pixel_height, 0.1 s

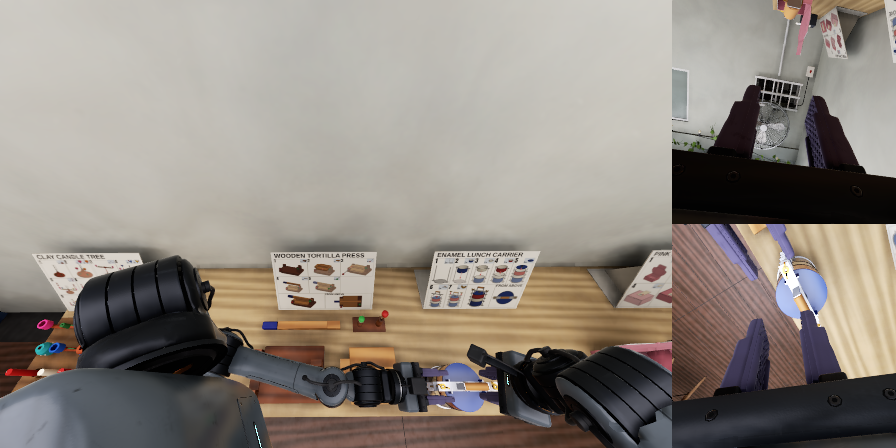R 317 574 0, 0 100 0, 32 0 95, 30. L 271 693 1, 97 25 0, 0 0 100, 42. Base. Head 60 54. Camera 1047, 0 81 59, 100 0 0

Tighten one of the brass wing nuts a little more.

R488385474 L443385354 B500500500 E500500
